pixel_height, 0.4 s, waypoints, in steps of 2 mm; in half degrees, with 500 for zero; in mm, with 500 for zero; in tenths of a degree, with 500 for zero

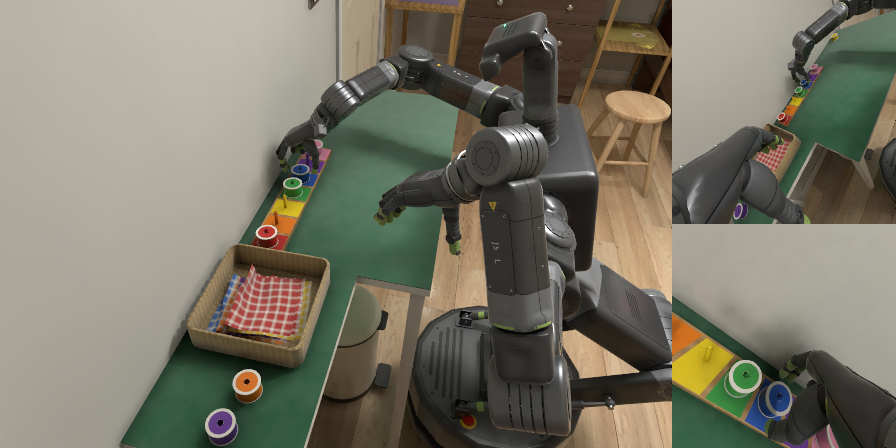R -98 728 1036, 0 100 -1, -96 0 27, 60, tips 15 9 124, 24 85 125, 7 85 125, -10 40 66, -22 39 59. L 134 515 562, 0 100 0, 72 0 -70, 96, tips 15 12 123, 21 -106 124, 4 -106 125, -13 -107 122, -28 -104 102. Base. Camera 1598, 0 67 75, 100 1 0

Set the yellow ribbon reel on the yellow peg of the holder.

R301146459500504501501t500500500i500500500m500500500r500500499l500500500 L422229541500500500500 B500500500
